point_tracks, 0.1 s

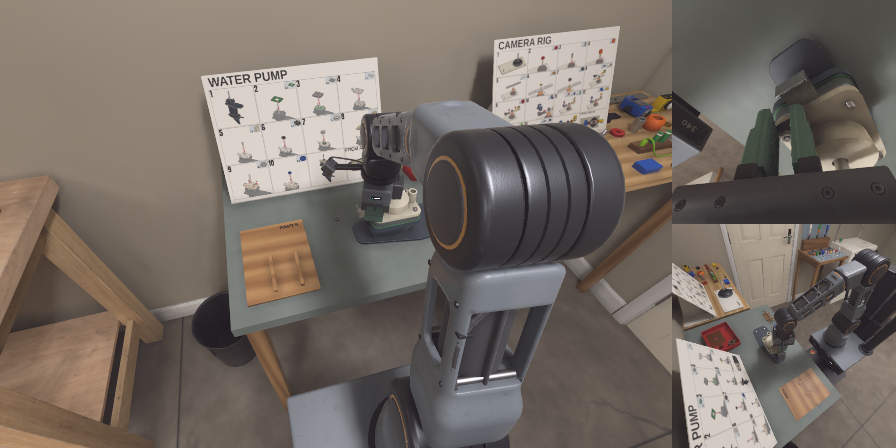R 81 -25 679, 0 66 75, 16 -74 65, 14. Base. Head -14 49. Camera 590, 0 -66 -75
0: (379.1, 165.8, 0.589)
1: (372.5, 216.9, 0.668)
2: (373.8, 205.3, 0.690)
base: (0.000, 0.000, 0.000)
head: (-0.249, 0.848)

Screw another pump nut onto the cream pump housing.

0: (379.1, 165.8, 0.589)
1: (372.5, 218.6, 0.665)
2: (373.8, 203.6, 0.694)
